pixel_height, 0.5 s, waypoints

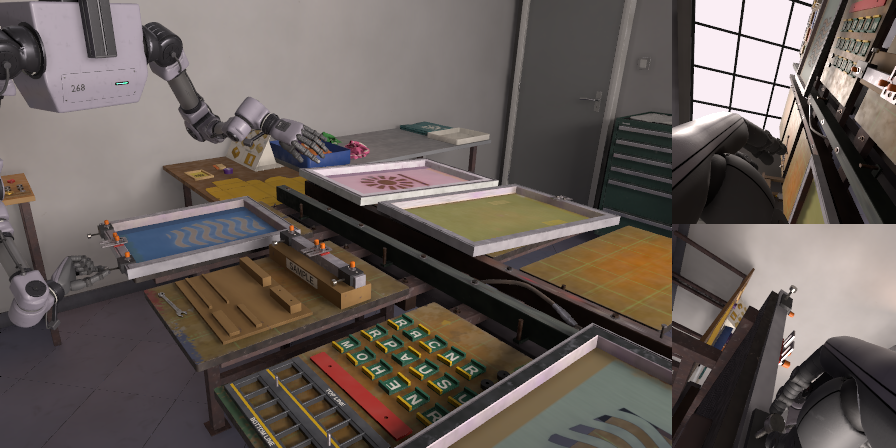R -648 650 1312, 84 0 54, -52 -23 82, 5, tips 13 32 124, 21 58 125, 5 45 63, -12 43 56, -28 41 51. L -81 386 1521, 65 74 18, -52 26 82, 96, tips 15 12 123, 26 -105 124, 5 -106 125, -16 -106 122, -40 -102 103. Base. Camera 668, 0 36 93, 100 0 0

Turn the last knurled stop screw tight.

R103270015412501444505t500497500i500502500m500500500r500500500l500499501 L308157282 B500500500
